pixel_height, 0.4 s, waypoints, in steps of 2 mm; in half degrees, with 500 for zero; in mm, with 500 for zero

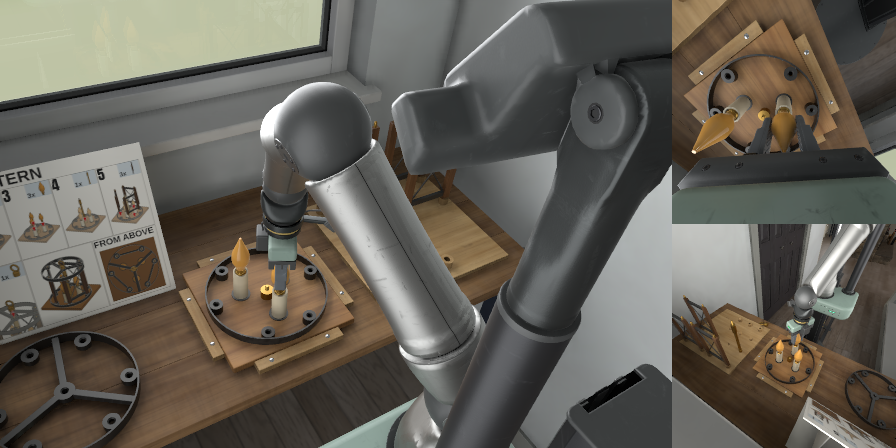R -24 833 770, 0 100 0, 7 0 -100, 32. Camera 1719, 6 67 74, 100 -10 0

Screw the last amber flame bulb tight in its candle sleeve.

R279274443500598500492
